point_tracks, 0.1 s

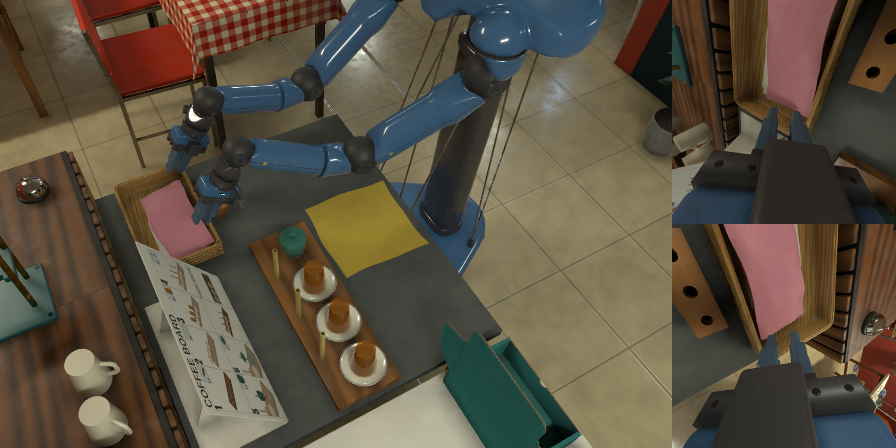R -437 -156 1625, -51 69 51, -72 -1 -69, 20. L -343 -16 1525, -50 70 51, 73 2 69, 20. Base. Camera 2130, 3 -59 -81
0: (191.3, 131.7, 1.564)
1: (181.0, 166.3, 1.639)
2: (167.7, 165.1, 1.612)
10: (219.4, 182.3, 1.463)
11: (207.4, 217.0, 1.539)
12: (193.6, 216.6, 1.511)
base: (0.000, 0.000, 0.000)

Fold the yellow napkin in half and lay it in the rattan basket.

0: (191.6, 131.6, 1.563)
1: (181.3, 166.2, 1.639)
2: (168.0, 165.0, 1.611)
